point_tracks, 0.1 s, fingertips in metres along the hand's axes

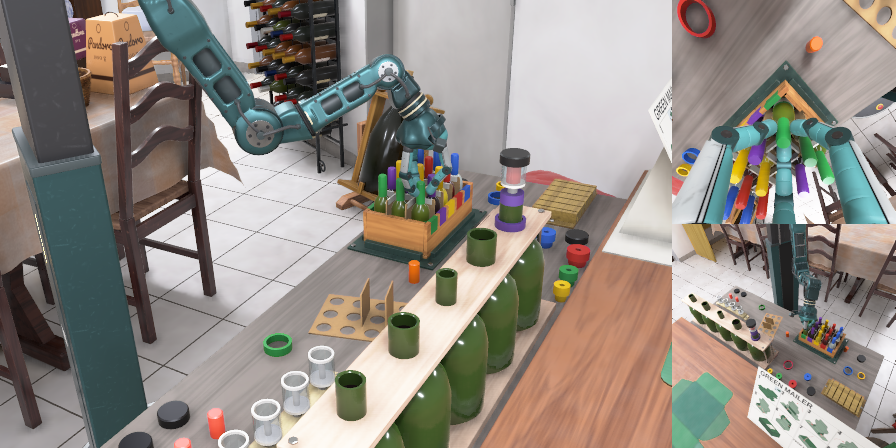R 170 -75 1494, 3 89 45, -97 -8 24, 19, tips 0 -18 152, 15 9 153, -15 9 152. Base. Camera 751, -4 -90 -44
0: (420.7, 128.9, 1.440)
1: (429.4, 186.4, 1.489)
2: (410.1, 185.1, 1.498)
3 thumb: (0.000, -0.018, 0.152)
4 index: (0.015, 0.009, 0.153)
5 middle: (-0.015, 0.009, 0.152)
base: (0.000, 0.000, 0.000)

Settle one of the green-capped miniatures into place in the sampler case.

0: (420.7, 128.9, 1.440)
1: (429.8, 186.3, 1.489)
2: (409.7, 184.9, 1.498)
3 thumb: (0.000, -0.019, 0.152)
4 index: (0.016, 0.009, 0.153)
